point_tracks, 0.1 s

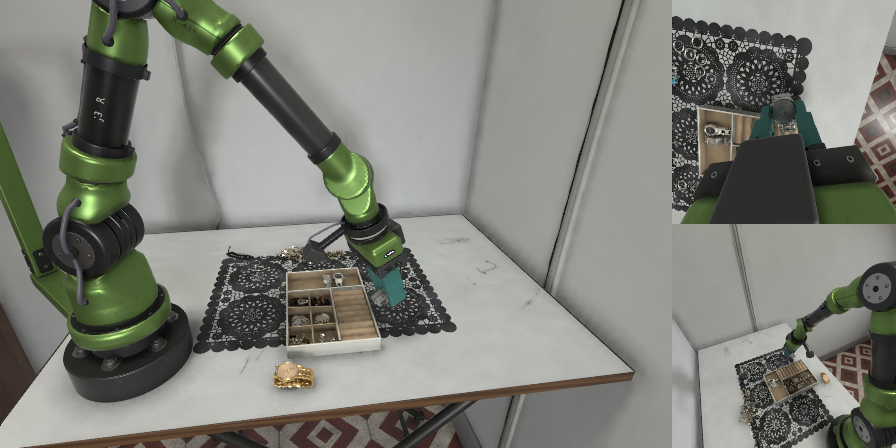R 87 107 603, 32 78 53, 44 38 -82, 32. Camera 1156, -1 -90 -43
0: (368.2, 231.8, 0.539)
1: (379.5, 279.9, 0.624)
2: (397.0, 296.4, 0.582)

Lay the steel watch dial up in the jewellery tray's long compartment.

0: (345.1, 224.8, 0.558)
1: (349.7, 271.0, 0.648)
2: (370.9, 281.2, 0.619)
